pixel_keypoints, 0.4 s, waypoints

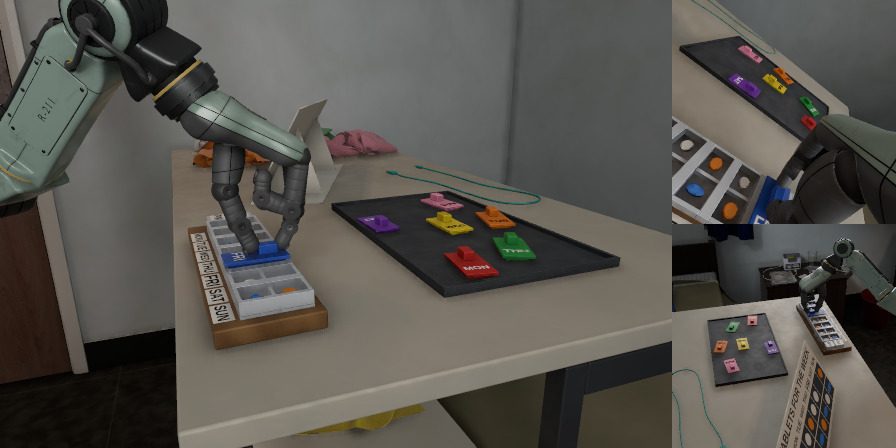R -77 14 546, 2 96 28, 96 -10 28, 7, tips 19 38 149, 21 73 150, 8 54 76, -14 52 68. Base. Camera 230, -3 -96 -29

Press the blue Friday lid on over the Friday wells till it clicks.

R425374506423535507440531504t502515495i502485495m500500500r500499501 B500500500
